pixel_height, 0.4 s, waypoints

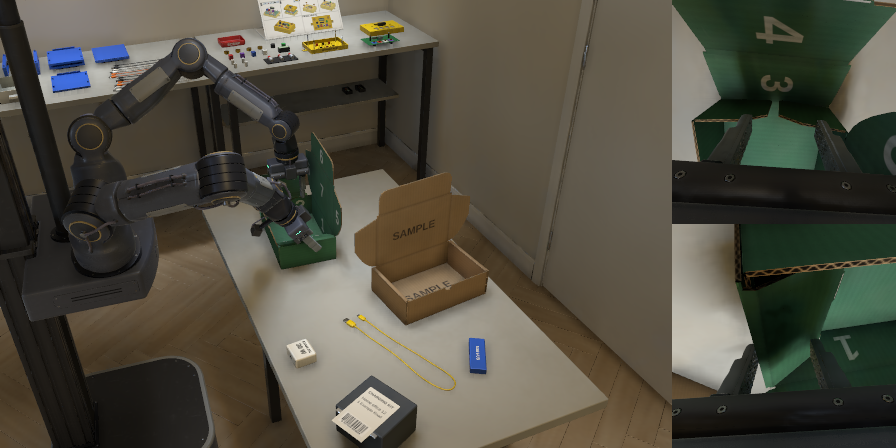R -83 1023 1483, 47 82 32, -38 -14 92, 53. L -153 1005 1688, 1 100 0, 95 -1 30, 65. Base. Camera 1085, -1 55 84, 100 2 0

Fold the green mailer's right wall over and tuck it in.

R312248040480515490485 L288197071500500501501 B500500500
